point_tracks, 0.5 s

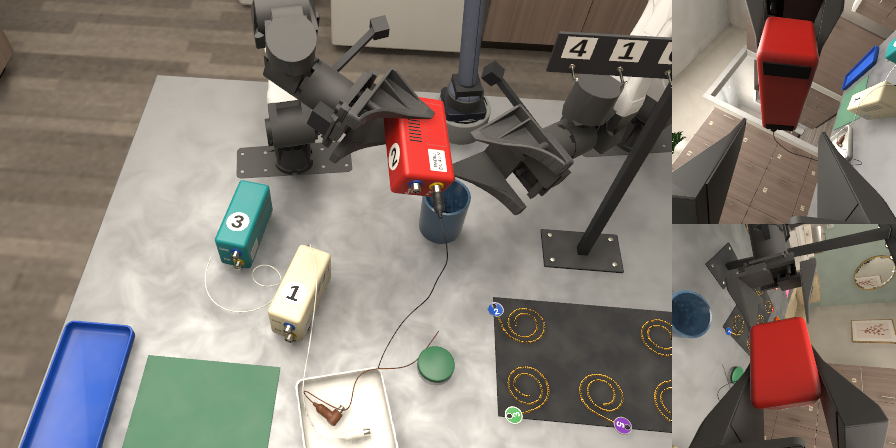R 105 -130 822, 82 57 0, 30 -43 -85, 50. L 170 -95 833, -81 36 -47, -26 49 83, 75. Camera 850, -1 -57 -82
0: (339.8, 69.0, 0.822)
1: (405.5, 136.7, 0.851)
2: (427.4, 106.1, 0.792)
10: (525.9, 124.2, 0.889)
11: (449.9, 170.9, 0.872)
12: (481.4, 128.6, 0.793)

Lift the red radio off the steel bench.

0: (339.8, 68.9, 0.822)
1: (406.9, 134.7, 0.847)
2: (425.7, 108.4, 0.796)
10: (506.4, 124.3, 0.867)
11: (429.4, 174.9, 0.851)
12: (463.1, 137.8, 0.769)
